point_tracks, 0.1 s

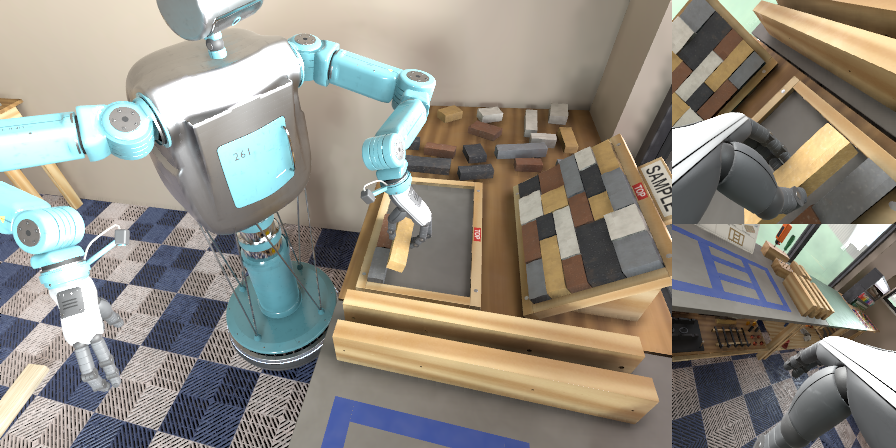R -372 212 646, 10 74 67, 32 61 -73, 96, tips 15 -12 123, 21 106 124, 4 106 125. L 152 33 885, -19 67 72, -94 -33 7, 31, tips 15 -26 124, 21 -72 125, 4 -72 125. Base. Camera 715, -10 -74 -67
0: (74.2, 306.4, 0.566)
1: (116.7, 321.5, 0.688)
2: (109.6, 380.4, 0.604)
3: (0.015, -0.012, 0.123)
4: (0.021, 0.106, 0.124)
5: (0.004, 0.106, 0.125)
10: (419.1, 200.2, 0.799)
11: (390.8, 233.5, 0.887)
12: (411.7, 240.9, 0.884)
13: (0.015, -0.026, 0.124)
14: (0.021, -0.072, 0.125)
15: (0.004, -0.072, 0.125)
base: (0.000, 0.000, 0.000)

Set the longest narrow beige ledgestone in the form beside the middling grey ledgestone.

0: (74.3, 306.5, 0.566)
1: (116.8, 321.5, 0.688)
2: (109.6, 380.5, 0.604)
10: (419.1, 202.2, 0.804)
11: (393.7, 236.5, 0.891)
12: (408.5, 241.7, 0.888)
13: (0.018, -0.053, 0.115)
14: (0.020, -0.053, 0.120)
15: (0.005, -0.062, 0.122)
